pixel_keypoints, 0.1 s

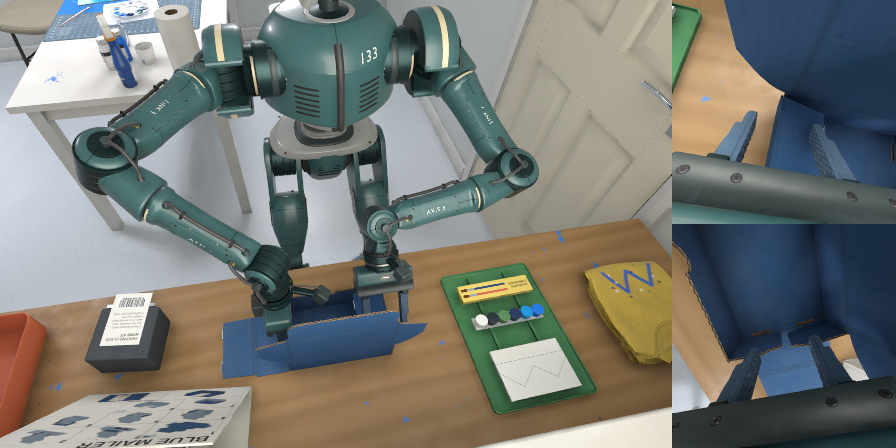R -106 205 807, 2 64 77, 15 76 -64, 57. L 102 199 810, 10 96 24, -99 13 -10, 62. Base. Camera 1576, 0 -62 -79

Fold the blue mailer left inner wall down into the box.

R439609514446625515448680512 L542572525529657521565649520 B500500500
